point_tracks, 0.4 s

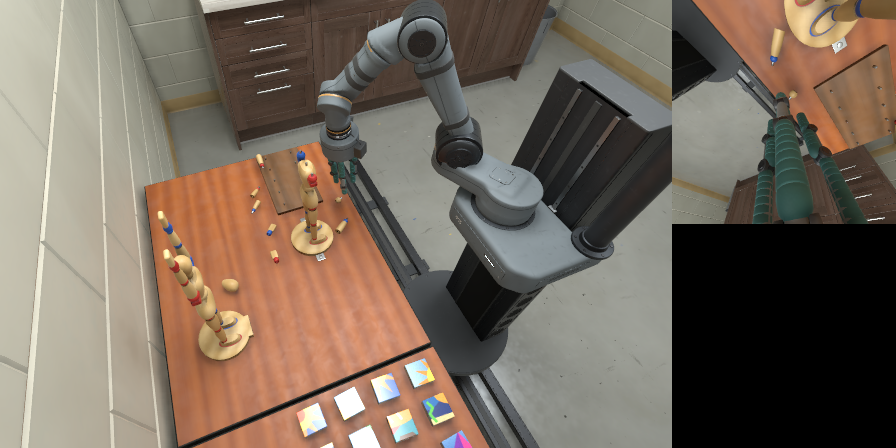R 25 -123 1120, 9 55 83, -88 44 -20, 42. Base. Camera 920, 0 -61 -79
0: (340.3, 152.5, 1.020)
1: (352.5, 176.9, 1.126)
2: (334.2, 185.6, 1.114)
base: (0.000, 0.000, 0.000)

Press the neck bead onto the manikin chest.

0: (337.4, 160.7, 1.073)
1: (348.1, 183.0, 1.181)
2: (332.1, 192.8, 1.164)
